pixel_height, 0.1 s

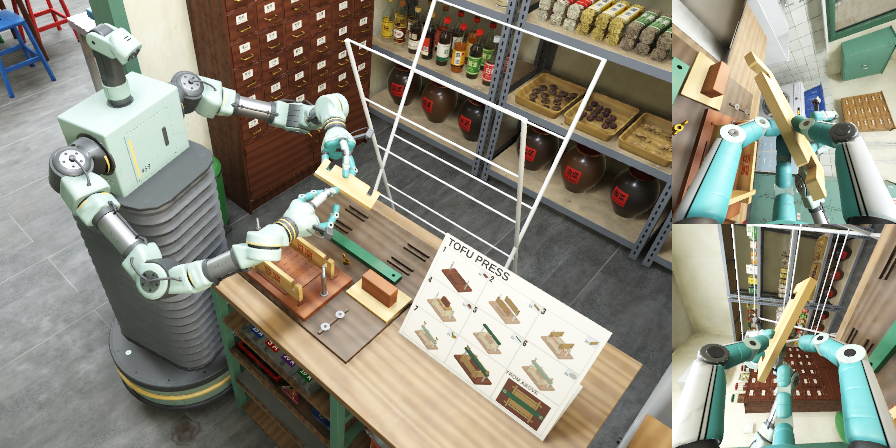R -11 944 1073, 62 8 78, -36 91 19, 40, tips 0 -28 147, 24 14 146, -24 14 147. L 25 944 1154, 13 28 -95, 25 -94 -24, 8, tips 0 18 146, 8 -5 143, -8 -5 142. Base. Camera 1243, 0 69 72, 100 -1 0

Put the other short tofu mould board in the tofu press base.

R329197299500500499501t500500500i500500500m500500500 L337175307494501508492t500485492i502508499m499510497 B500500500
